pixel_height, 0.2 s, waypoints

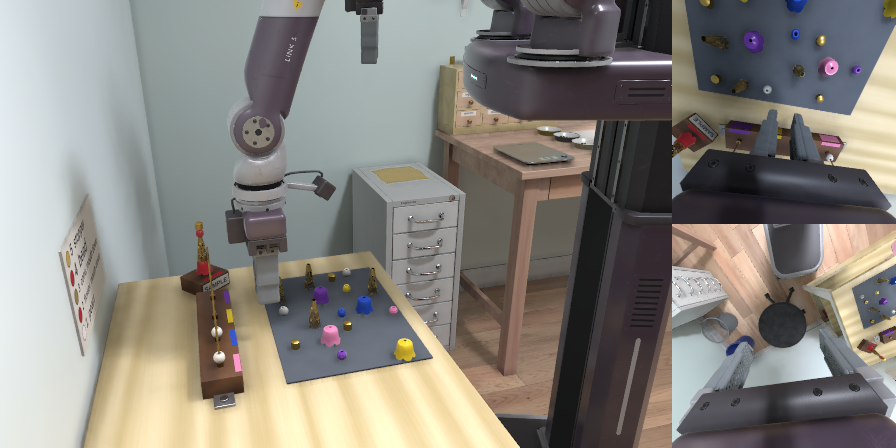R 63 100 1117, 0 100 0, -9 0 -100, 94. L -101 364 673, 0 100 0, 25 0 -97, 21. Base. Camera 431, -1 37 93, 100 2 0

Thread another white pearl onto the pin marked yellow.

R369054330500500500500 L277279065500500500500 B500500500
